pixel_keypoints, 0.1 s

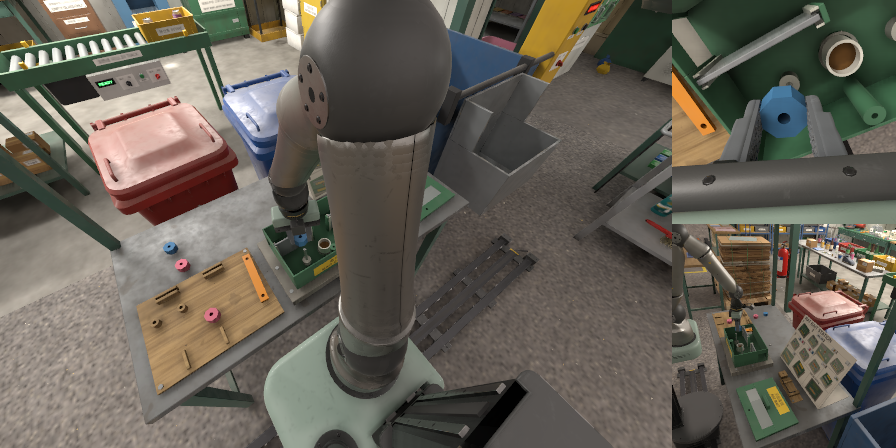R -98 38 694, 0 59 80, 97 -18 13, 35. Base. Camera 722, 0 -59 -80

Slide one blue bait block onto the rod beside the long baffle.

R460475503457519504474514502 B500500500
